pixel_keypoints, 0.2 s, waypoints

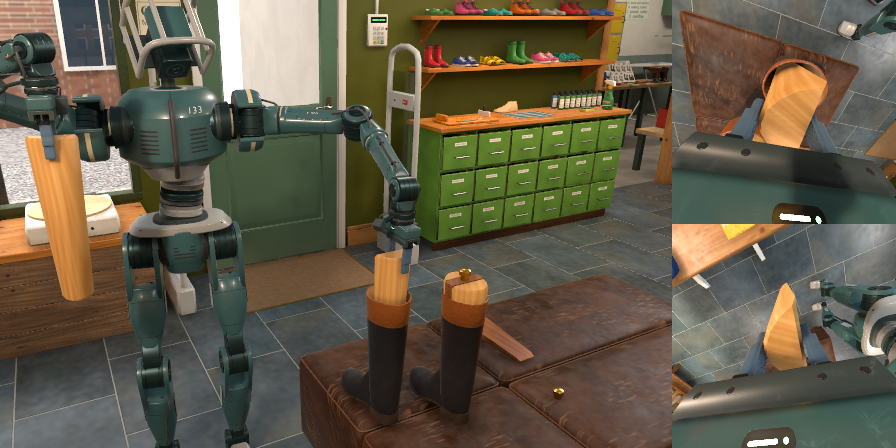R -607 -157 1214, -1 93 36, -31 -34 89, 43. L 162 105 1502, -4 92 39, -48 -36 80, 57. Base. Camera 1557, 0 -94 -34

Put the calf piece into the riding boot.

R207303500215392504218383496 L564496501553551499566567504 B500500500
